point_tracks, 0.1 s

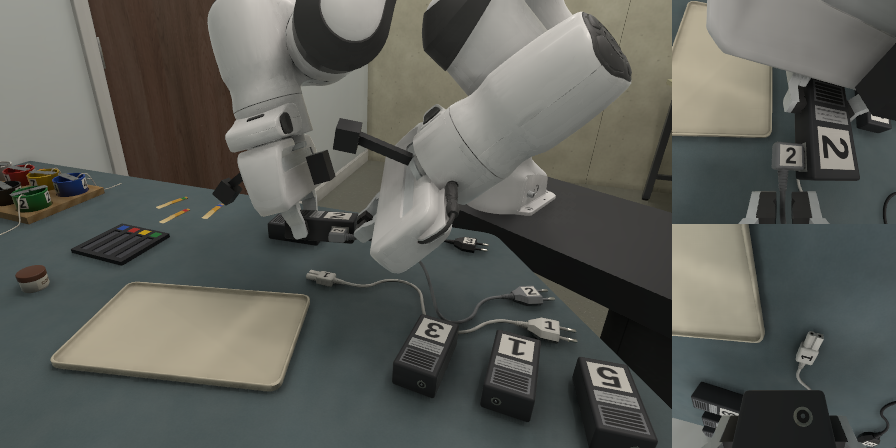R -39 -3 571, 29 94 20, 19 -26 95, 45. L 36 0 508, -66 51 55, 17 -61 77, 9. Camera 341, -2 -90 -43
0: (276.4, 131.0, 0.547)
1: (298.3, 227.3, 0.541)
2: (311.0, 214.4, 0.602)
10: (448.4, 162.1, 0.442)
11: (367.5, 215.5, 0.519)
12: (364.6, 230.8, 0.497)

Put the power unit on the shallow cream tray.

0: (264.0, 135.8, 0.532)
1: (291.0, 232.7, 0.535)
2: (300.0, 220.1, 0.587)
10: (474.4, 158.1, 0.430)
11: (387.9, 212.1, 0.509)
12: (385.9, 228.3, 0.487)
